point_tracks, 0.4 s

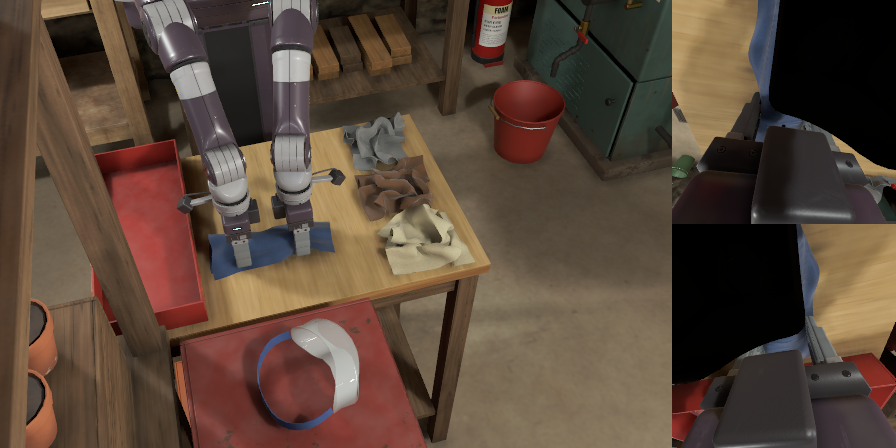R -189 49 1394, 4 69 72, 23 70 -68, 59. L -74 27 1411, 3 69 73, -23 -70 67, 59. Base. Camera 1874, -3 -68 -74
0: (231.8, 205.1, 1.307)
1: (237.7, 233.5, 1.421)
2: (243.2, 261.9, 1.368)
10: (294.2, 193.9, 1.324)
11: (294.7, 222.7, 1.437)
12: (302.3, 250.5, 1.384)
base: (0.000, 0.000, 0.000)

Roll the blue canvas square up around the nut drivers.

0: (232.2, 206.1, 1.305)
1: (238.1, 234.5, 1.419)
2: (243.5, 262.6, 1.367)
10: (294.5, 194.8, 1.322)
11: (295.1, 223.8, 1.436)
12: (302.6, 251.3, 1.383)
